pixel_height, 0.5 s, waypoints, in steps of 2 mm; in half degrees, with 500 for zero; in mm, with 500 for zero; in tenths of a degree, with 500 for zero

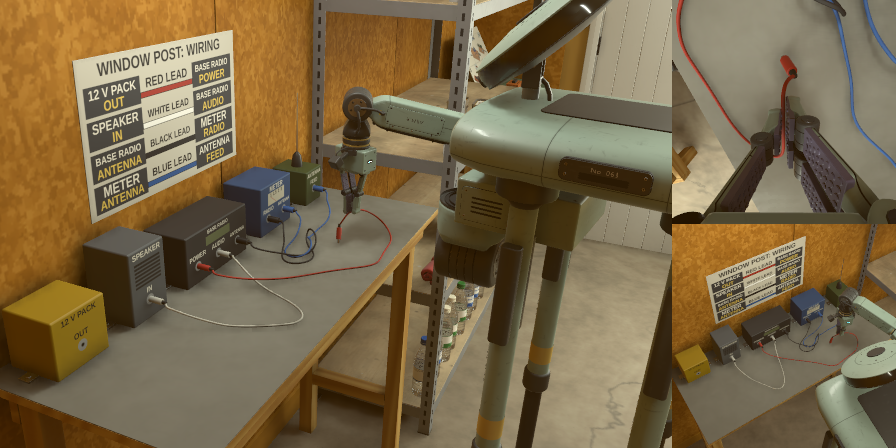R 59 596 1522, 0 100 0, -76 0 65, 3. Base. Camera 1531, 1 39 92, 100 -3 0

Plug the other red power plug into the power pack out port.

R357200474500500500497
